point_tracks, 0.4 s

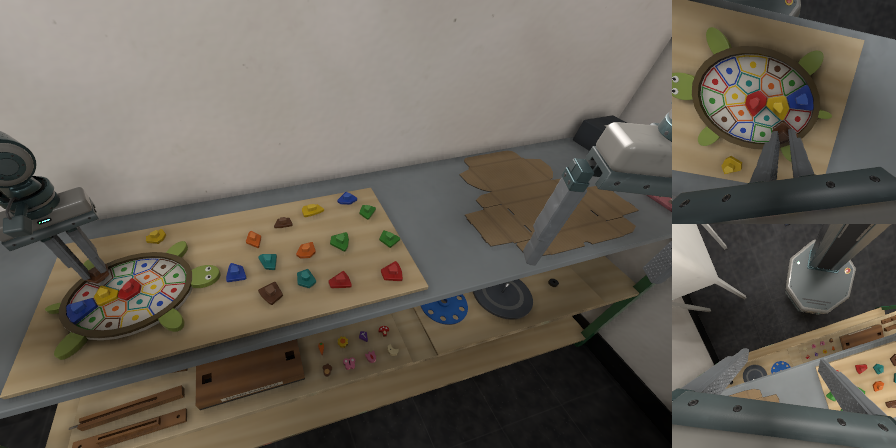R 315 45 394, 0 71 70, -98 -14 14, 128. L -486 89 644, 0 71 71, -81 41 -42, 18. Base. Camera 573, 0 -71 -71
0: (663.1, 181.0, 0.310)
1: (661.1, 269.6, 0.384)
2: (528.3, 250.6, 0.405)
10: (54.0, 225.2, 0.559)
11: (80.2, 272.1, 0.636)
12: (101.3, 263.2, 0.651)
base: (0.000, 0.000, 0.000)

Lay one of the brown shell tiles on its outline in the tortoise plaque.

0: (663.3, 181.0, 0.310)
1: (661.0, 269.6, 0.384)
2: (528.3, 250.6, 0.405)
10: (57.2, 228.3, 0.564)
11: (87.7, 272.3, 0.645)
12: (98.9, 267.6, 0.653)
